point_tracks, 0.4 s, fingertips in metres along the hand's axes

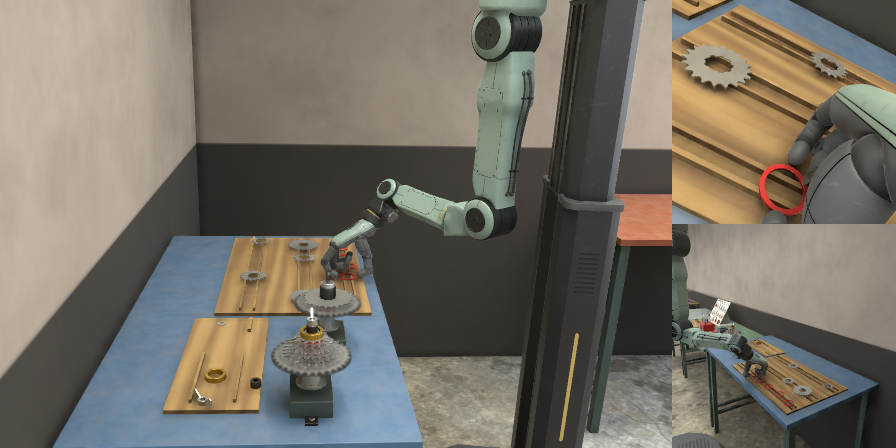R 31 148 1741, -1 100 8, -100 0 -6, 31, tips 22 22 131, 22 91 132, 8 52 90, -13 48 80. Base. Camera 678, 2 -95 -30
0: (346.8, 233.3, 1.731)
1: (355.6, 277.0, 1.742)
2: (337.1, 277.0, 1.740)
3 thumb: (0.022, 0.022, 0.131)
4 index: (0.022, 0.091, 0.132)
5 middle: (0.008, 0.052, 0.090)
6 ring: (-0.013, 0.048, 0.080)
base: (0.000, 0.000, 0.000)

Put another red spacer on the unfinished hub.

0: (346.8, 233.6, 1.732)
1: (354.2, 277.2, 1.743)
2: (338.3, 277.2, 1.740)
3 thumb: (0.023, 0.028, 0.128)
4 index: (0.023, 0.085, 0.130)
5 middle: (0.008, 0.053, 0.089)
